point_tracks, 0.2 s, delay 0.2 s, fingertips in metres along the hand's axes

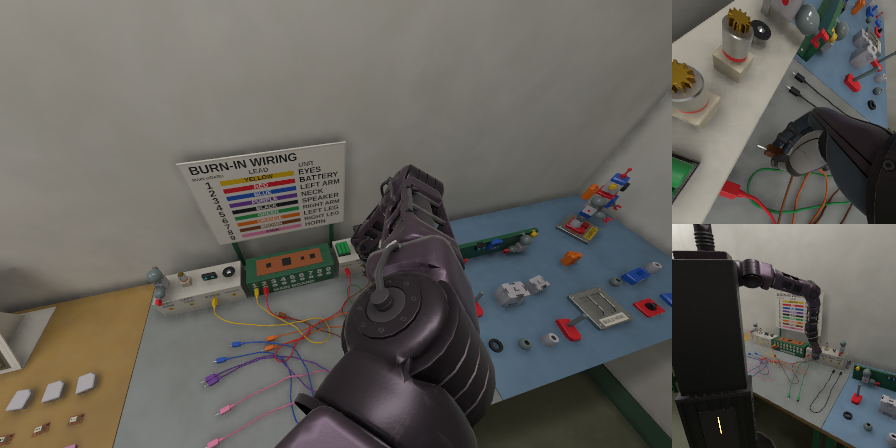R 106 169 849, -36 67 64, 93 21 30, 6, tips 12 31 105, 21 48 106, 6 51 104, -8 36 47, -18 35 43. Base. Head -60 46. Camera 795, 0 -69 -72
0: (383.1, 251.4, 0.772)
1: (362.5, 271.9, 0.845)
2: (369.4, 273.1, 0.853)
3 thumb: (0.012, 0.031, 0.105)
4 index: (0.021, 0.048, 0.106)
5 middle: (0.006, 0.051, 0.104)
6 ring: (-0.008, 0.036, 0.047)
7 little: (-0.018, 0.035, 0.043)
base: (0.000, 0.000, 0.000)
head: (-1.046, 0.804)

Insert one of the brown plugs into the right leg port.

0: (381.4, 250.8, 0.789)
1: (362.4, 271.1, 0.864)
2: (367.6, 272.3, 0.869)
3 thumb: (0.015, 0.044, 0.100)
4 index: (0.018, 0.039, 0.102)
5 middle: (0.005, 0.047, 0.103)
7 little: (-0.018, 0.034, 0.044)
head: (-1.044, 0.805)
